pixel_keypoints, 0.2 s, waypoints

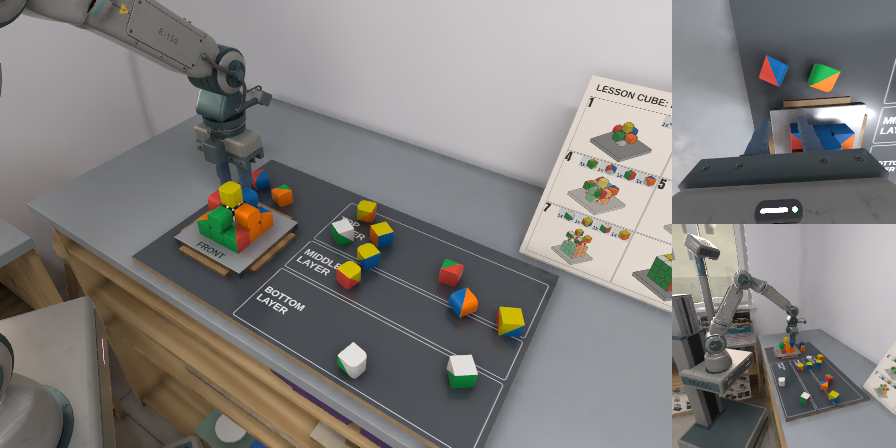R -180 -65 868, 0 76 65, 84 36 -42, 39. Camera 1351, 1 -76 -65

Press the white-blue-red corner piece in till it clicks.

R388361493386440494410456494
